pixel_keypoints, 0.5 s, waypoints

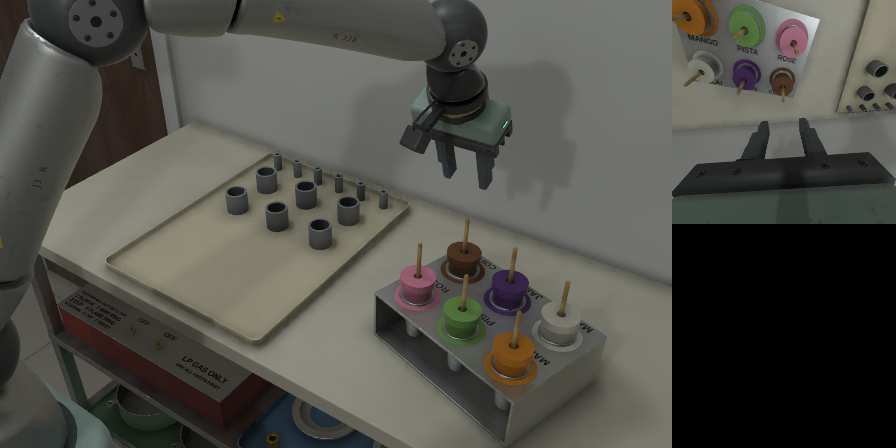R 171 -67 927, 22 60 77, -82 -32 48, 41. Base. Camera 735, -2 -82 -57

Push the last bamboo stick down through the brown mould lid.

R612303460642419463600400464 B500500500
